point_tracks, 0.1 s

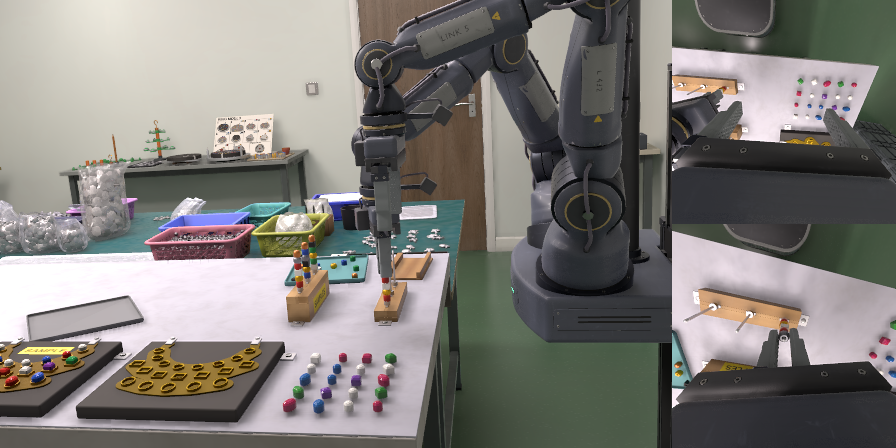R 87 80 1282, 8 97 21, 10 20 -97, 14. L 82 -15 1090, 8 97 21, -20 22 -95, 110. Base. Camera 1297, -8 -97 -21
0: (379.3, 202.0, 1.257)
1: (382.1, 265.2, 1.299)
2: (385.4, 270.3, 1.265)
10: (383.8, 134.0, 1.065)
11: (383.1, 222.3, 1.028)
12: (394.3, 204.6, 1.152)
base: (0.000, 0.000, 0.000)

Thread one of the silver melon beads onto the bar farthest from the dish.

0: (379.3, 202.0, 1.256)
1: (382.8, 266.2, 1.292)
2: (384.7, 269.1, 1.272)
10: (383.9, 134.0, 1.065)
11: (383.1, 222.2, 1.028)
12: (394.4, 204.6, 1.152)
